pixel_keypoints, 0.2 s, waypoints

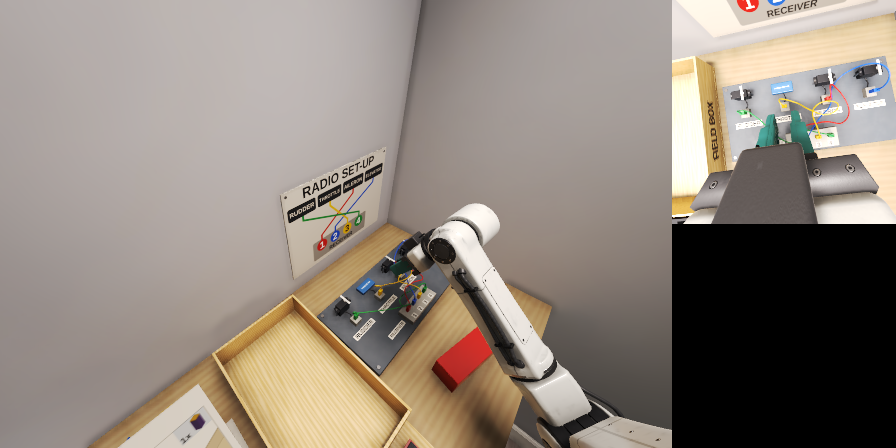R 162 108 640, -37 45 81, 70 -45 56, 21. Base. Head -45 38. Camera 654, 0 -79 -61

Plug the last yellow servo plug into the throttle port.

R614524449570568436588542475 B500500500 E501500
